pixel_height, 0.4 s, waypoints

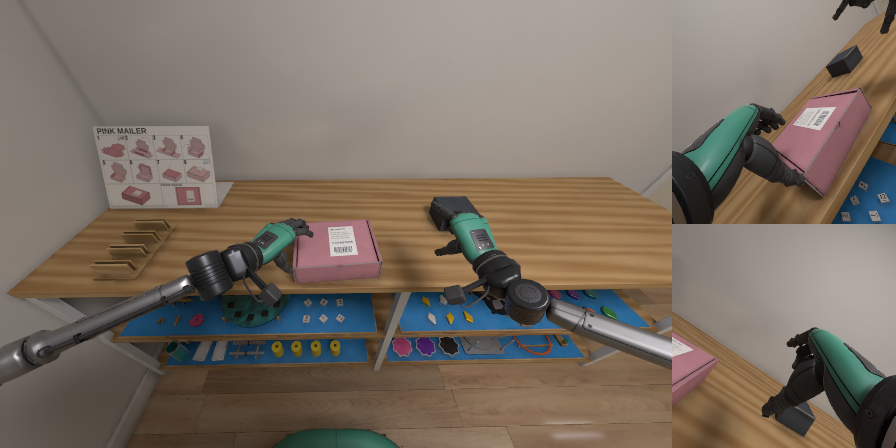R 240 363 389, -15 62 77, -11 -79 61, 71, tips 15 -12 123, 15 105 124, 6 44 74, -10 40 66, -22 39 59. L -92 418 367, 26 86 43, -46 50 -73, 85, tips 15 4 125, 21 -96 126, 4 -97 126, -12 -97 122, -27 -95 107. Base. Head 0 37. Camera 546, 0 67 74, 100 0 0

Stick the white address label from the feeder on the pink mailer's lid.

R436227183t500500500i500501500m500500500r500500500l500501500 L263233178493485503511t501508498i500490499m500491500r500491500l499491495 B500500500 E500500
